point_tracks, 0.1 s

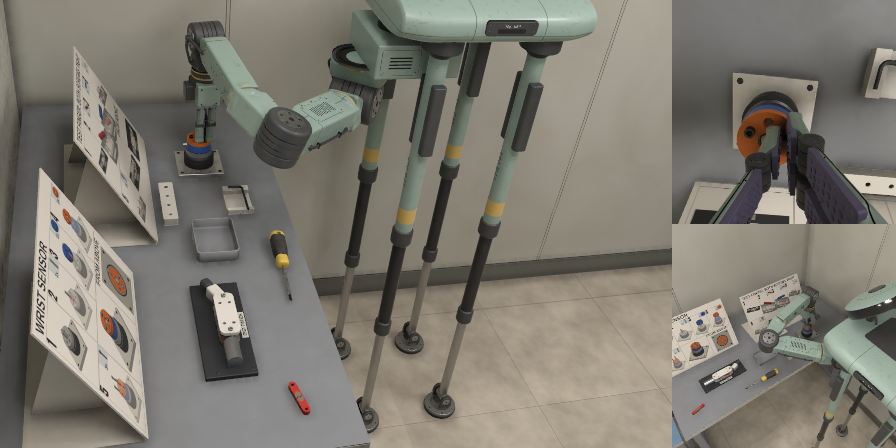R -315 -215 1894, -12 80 59, 34 59 -73, 4. Base. Camera 1075, 11 -80 -59
0: (203.9, 87.4, 1.823)
1: (201.9, 130.2, 1.902)
2: (204.1, 135.3, 1.885)
base: (0.000, 0.000, 0.000)

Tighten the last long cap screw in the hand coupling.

0: (203.8, 87.4, 1.823)
1: (203.7, 130.7, 1.902)
2: (202.0, 134.8, 1.885)
